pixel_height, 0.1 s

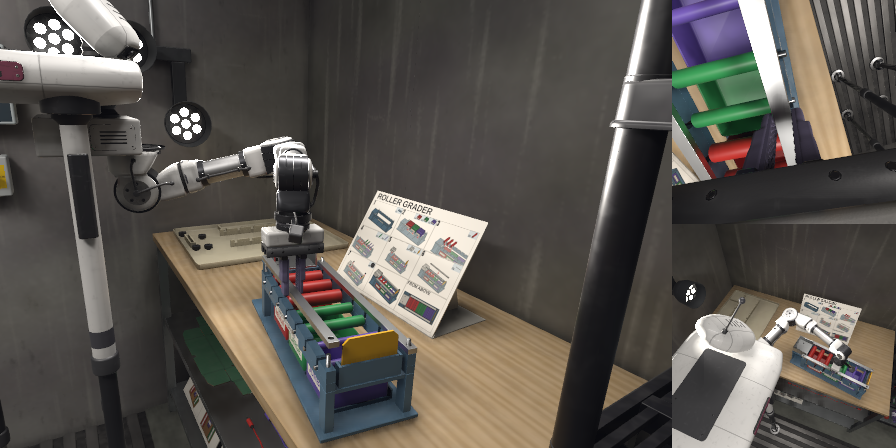R -73 346 777, 0 100 -2, -92 -1 -38, 18. Base. Camera 516, 1 27 96, 100 -4 0

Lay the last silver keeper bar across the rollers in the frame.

R291289165499500500482 B500500500
